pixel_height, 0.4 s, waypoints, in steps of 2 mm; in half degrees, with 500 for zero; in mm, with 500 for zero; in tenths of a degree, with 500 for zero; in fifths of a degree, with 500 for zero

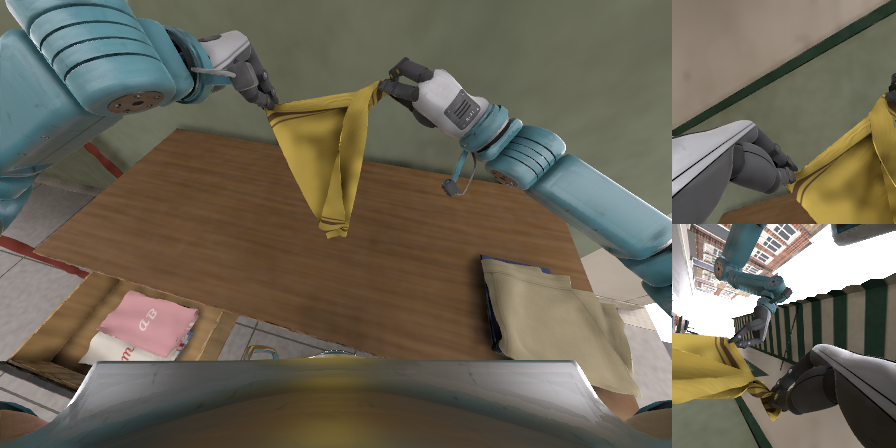R 86 163 381, -55 10 83, -61 -73 -32, 0, tips 18 41 125, 22 53 126, 3 44 122. L -111 186 378, 29 86 42, 6 42 -91, 0, tips 14 -44 124, 22 -50 126, 4 -46 125. Base. Head 0 55. Camera 1441, 0 82 57, 100 0 0

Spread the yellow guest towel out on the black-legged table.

R396084640519500500500t503541477i495470484m502495496 L266089636507492526500t506465480i496527485m501512493 B500500500
